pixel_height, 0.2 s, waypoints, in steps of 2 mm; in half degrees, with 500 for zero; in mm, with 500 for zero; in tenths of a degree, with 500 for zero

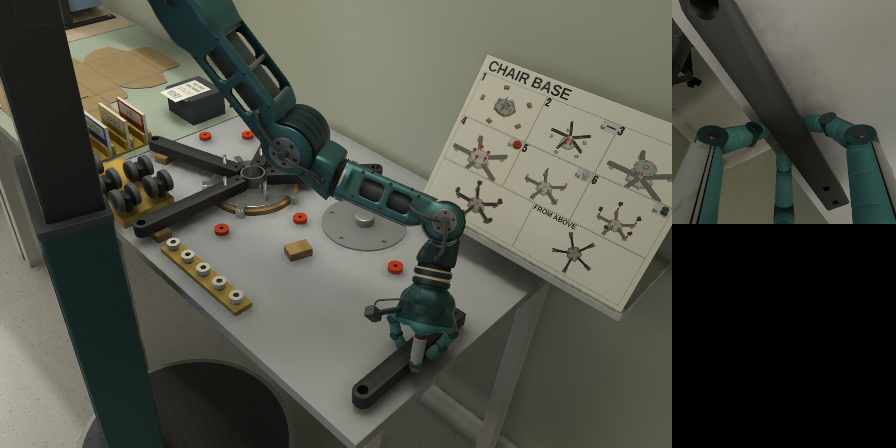R 170 829 710, 0 100 0, 26 0 97, 37, tips 0 -23 150, 29 17 153, -20 11 150. Base. Camera 1640, 2 61 79, 100 -4 0

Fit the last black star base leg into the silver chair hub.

R415325436500500500486t500506498i481489493m508495496 B500500500
